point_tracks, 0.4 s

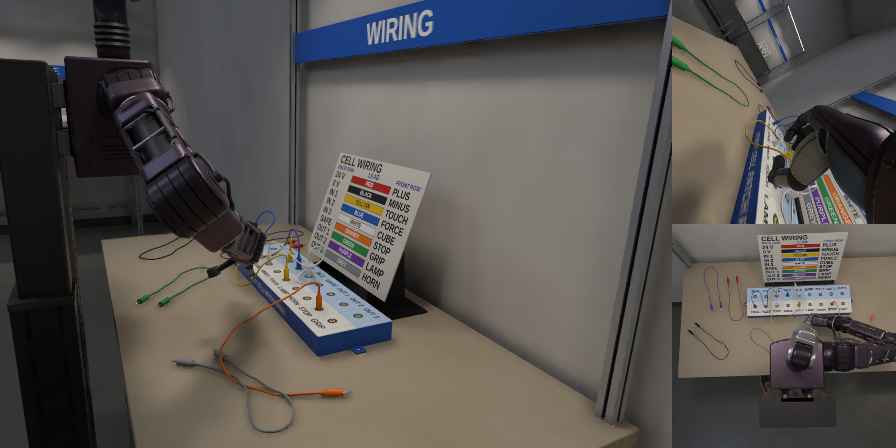R -199 94 1100, 11 65 75, -41 -66 63, 12, tips 14 22 91, 14 57 92, 5 37 63, -8 34 56, -18 33 51. Base. Camera 481, 3 -97 -25
0: (232.6, 230.4, 1.010)
1: (248.9, 269.6, 1.090)
2: (244.7, 259.5, 1.110)
3: (0.014, 0.022, 0.091)
4: (0.014, 0.057, 0.092)
5: (0.005, 0.037, 0.063)
6: (-0.008, 0.034, 0.056)
7: (-0.018, 0.033, 0.051)
base: (0.000, 0.000, 0.000)

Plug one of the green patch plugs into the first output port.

0: (227.6, 225.0, 1.052)
1: (225.5, 267.9, 1.119)
2: (218.9, 258.7, 1.135)
5: (0.005, 0.037, 0.062)
